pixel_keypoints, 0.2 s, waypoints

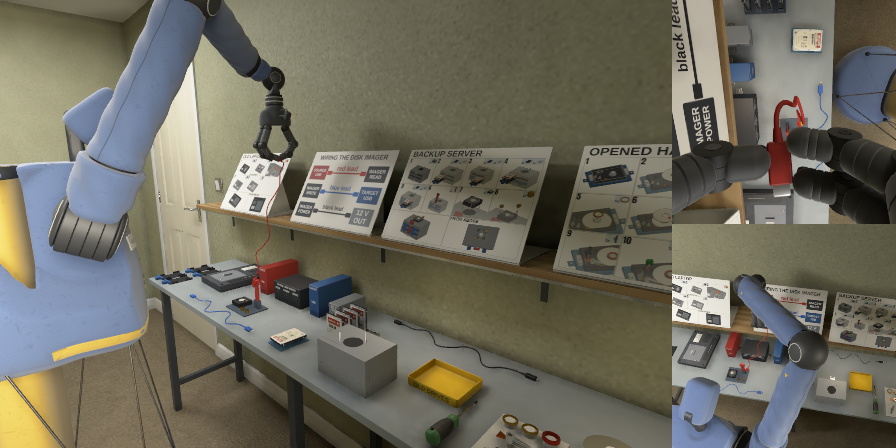R -202 -220 1349, 2 98 19, -79 13 -59, 13, tips 0 -21 159, 15 11 161, -15 17 161. Base. Camera 621, -3 -98 -18

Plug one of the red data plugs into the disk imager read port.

R439349501443403498437403503t500508496i500488491m500499499 B500500500
